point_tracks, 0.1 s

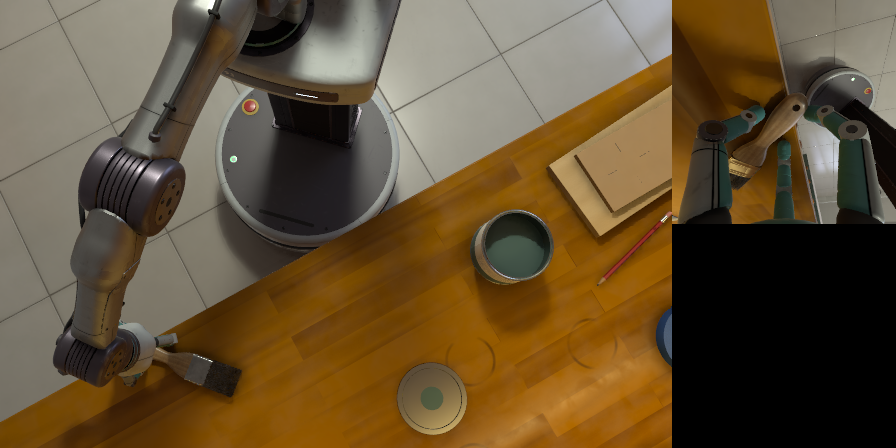R -297 195 986, 0 16 99, 24 -96 15, 46, tips 0 -29 123, 25 14 123, -27 15 123. Camera 1915, -1 -16 -99
0: (120.4, 349.3, 0.868)
1: (140.5, 367.0, 0.981)
2: (152.5, 325.9, 0.991)
3: (0.000, -0.029, 0.123)
4: (0.025, 0.014, 0.123)
5: (-0.027, 0.015, 0.123)

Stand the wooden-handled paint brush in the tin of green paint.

0: (121.0, 349.2, 0.871)
1: (141.6, 364.3, 0.985)
2: (152.2, 328.1, 0.993)
3: (0.000, -0.024, 0.123)
4: (0.021, 0.013, 0.123)
5: (-0.023, 0.013, 0.123)
